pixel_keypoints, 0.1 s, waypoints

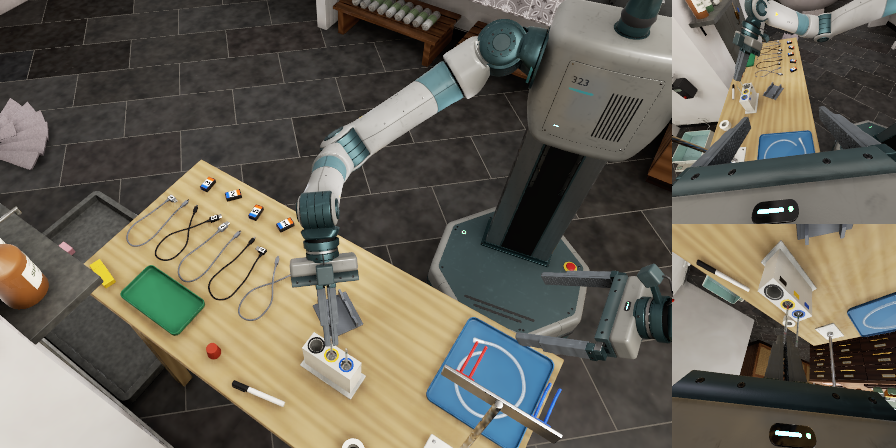R -10 228 1006, 10 98 16, 99 -10 5, 3. L 358 149 897, -67 4 74, 52 -69 50, 128. Camera 1133, -2 -59 -81

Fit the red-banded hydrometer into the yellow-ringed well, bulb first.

R488583501489670501498669501 L771633500712577500685673500
